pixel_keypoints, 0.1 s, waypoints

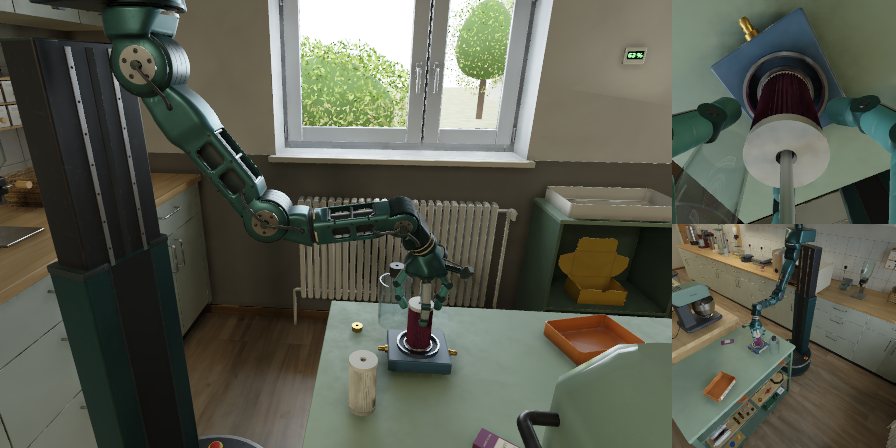R 194 192 926, 0 93 36, -92 14 -38, 69, tips 0 -43 152, 37 21 152, -37 21 153. Base. Camera 640, 0 -94 -35

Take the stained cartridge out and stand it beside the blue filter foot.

R588554500599618498568630502t500506500i495497500m505497500 B500500500
